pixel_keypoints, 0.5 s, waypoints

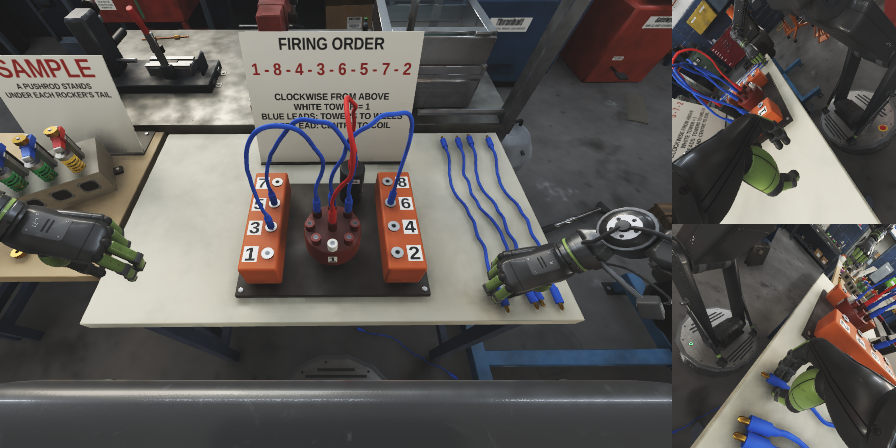R 336 142 565, 0 54 84, -99 10 -6, 13, tips 15 30 125, 24 59 125, 6 58 126, -10 40 66, -21 39 59. L -368 79 466, 1 54 84, -100 1 0, 41, tips 15 -19 124, 23 -74 125, 7 -75 125, -10 -41 66, -21 -40 59. Base. Head 0 57. Camera 1429, 0 -54 -84

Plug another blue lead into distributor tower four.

R700568499669603498659605500t501513496i499492499m500495496r500500496l500500497 L218515500264569500297569500t500500500i500500500m500500500r500500499l499500499 B500500500
